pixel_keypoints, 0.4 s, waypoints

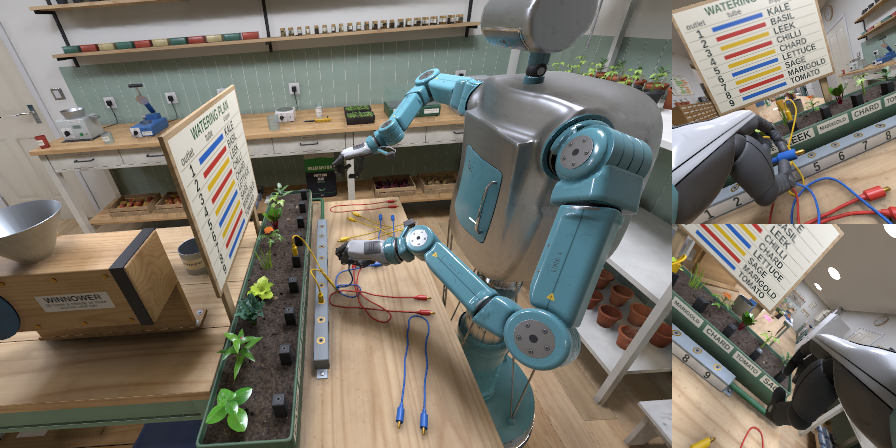R 29 -166 1140, -30 81 51, -95 -23 -19, 12, tips 17 28 106, 18 66 108, 6 44 74. L 33 104 856, -34 50 80, 94 23 26, 1, tips 14 -36 106, 21 -57 109, 6 -46 62. Base. Camera 652, -7 -84 -54

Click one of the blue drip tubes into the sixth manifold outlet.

R518383500512432501502426499t500499501i500500500m500500500 L524546529521581522517583524t507476485i503522483m500500500 B500500500
